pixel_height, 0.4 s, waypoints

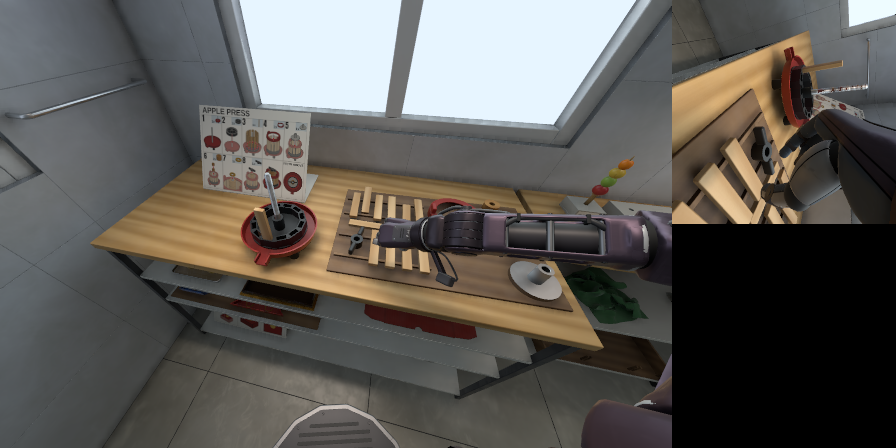R 126 414 351, 10 83 55, -98 -1 20, 20, tips 12 17 105, 12 62 105, 6 37 62, -8 34 55, -18 33 50. Base. Camera 526, 0 70 71, 100 0 0

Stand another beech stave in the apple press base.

R430260065506499498500t500499500i500500500m500500500l500499500 B500500500
